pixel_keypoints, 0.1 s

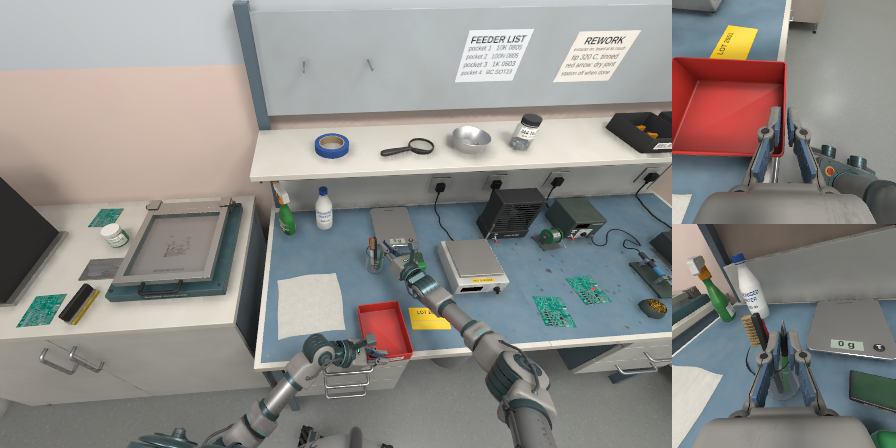R 175 82 1032, -44 -53 73, 89 -18 41, 9. L 134 386 841, 81 30 50, 14 73 -67, 8. Base. Camera 932, 0 -68 -74

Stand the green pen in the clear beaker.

R569565500544535498552531502 L512692500547709494543686506 B500500500
